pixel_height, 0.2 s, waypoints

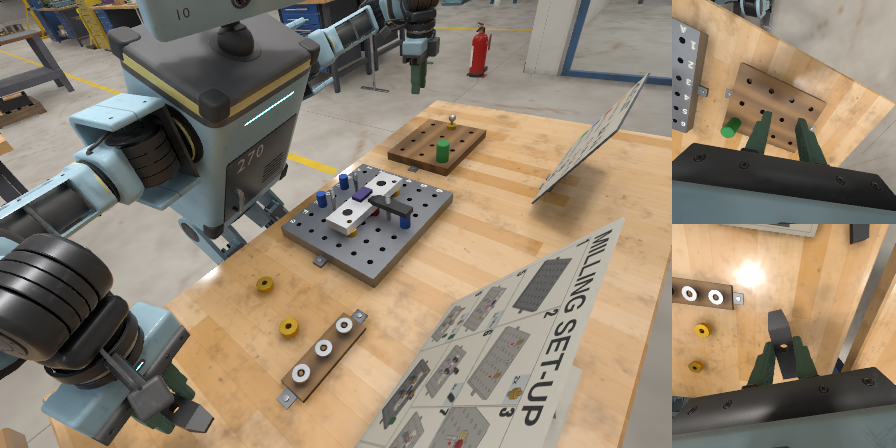R -245 378 150, 1 100 -1, -36 0 -93, 25. L 169 340 906, -1 100 1, 49 0 87, 34. Base. Camera 508, -10 65 75, 99 15 0

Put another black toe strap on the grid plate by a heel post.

R209368131501504500489 L418085168 B500500500
